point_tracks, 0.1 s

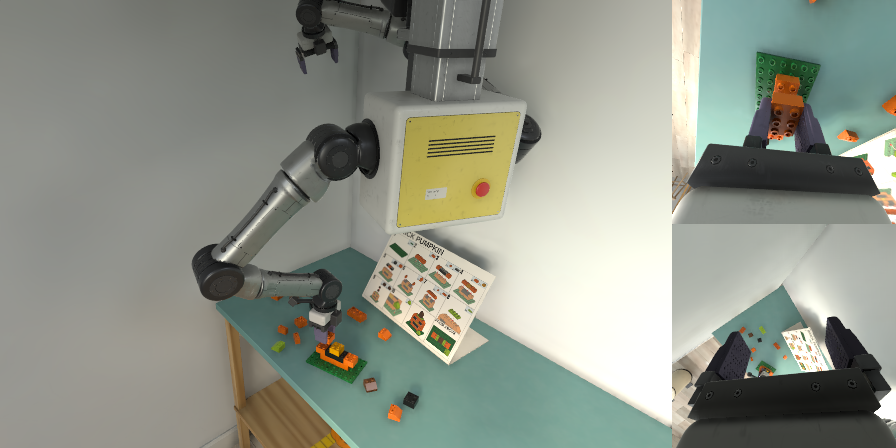R -54 -504 1336, 10 53 84, 92 -37 13, 94. L -33 326 1269, -2 90 44, 51 -37 77, 31. Base. Camera 947, 2 -90 -44
0: (312.2, 25.6, 1.235)
1: (300.8, 67.1, 1.329)
2: (334.6, 55.1, 1.343)
10: (324.2, 299.9, 1.216)
11: (328.5, 328.3, 1.289)
12: (319.4, 338.1, 1.250)
base: (0.000, 0.000, 0.000)

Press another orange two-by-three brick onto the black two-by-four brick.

0: (312.2, 25.5, 1.235)
1: (300.8, 67.0, 1.328)
2: (334.6, 55.1, 1.343)
10: (324.2, 300.3, 1.217)
11: (325.9, 331.4, 1.279)
12: (322.0, 335.5, 1.262)
